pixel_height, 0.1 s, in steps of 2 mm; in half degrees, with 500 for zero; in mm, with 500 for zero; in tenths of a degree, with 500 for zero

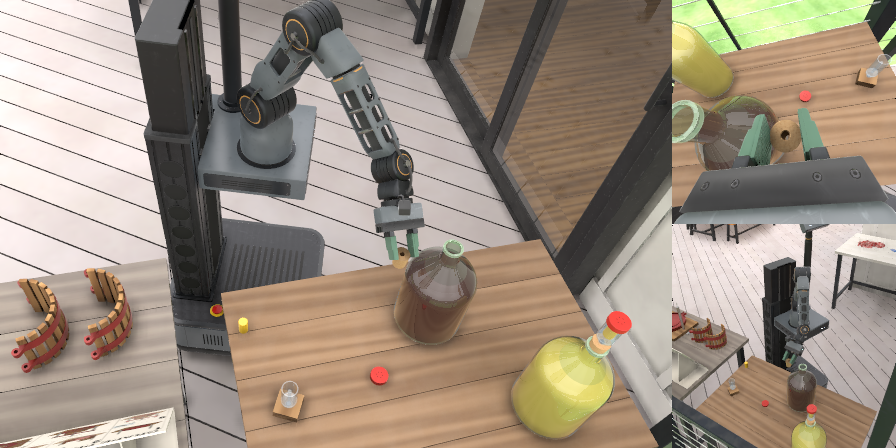R 245 1072 793, 18 59 -79, -97 -2 -24, 35. Base. Camera 2057, 7 78 63, 100 -9 0

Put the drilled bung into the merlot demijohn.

R419231511499489499465 B500500500
